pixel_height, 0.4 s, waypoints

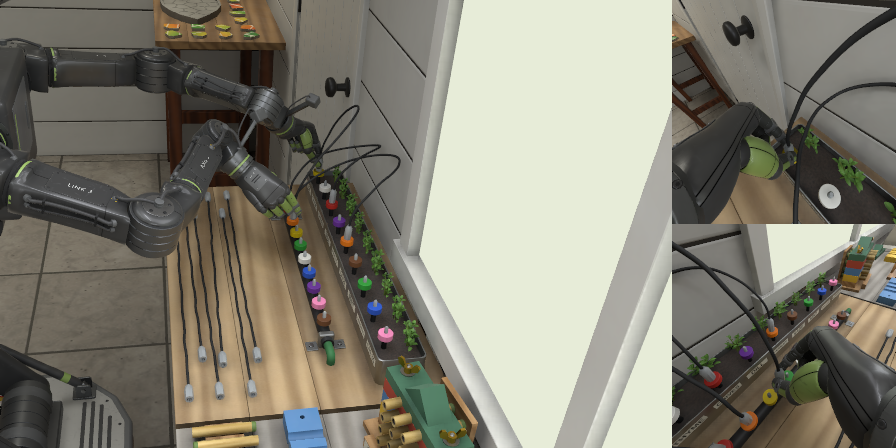R -19 817 1367, 50 77 38, 59 1 -80, 3, tips 15 35 124, 16 59 125, 7 45 63, -10 43 56, -22 42 50. L 29 828 1609, 47 88 -10, -20 0 -98, 0, tips 18 -37 124, 17 -59 125, 7 -45 63, -10 -43 56, -22 -41 51. Base. Camera 936, 5 53 85, 100 -9 0

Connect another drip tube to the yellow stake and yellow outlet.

R294208114500500500498t500507498i501493498m500500500r500500500l500500500 L317160110499500503501t500501500i500499500m500500500r500500500l500500500 B500500500
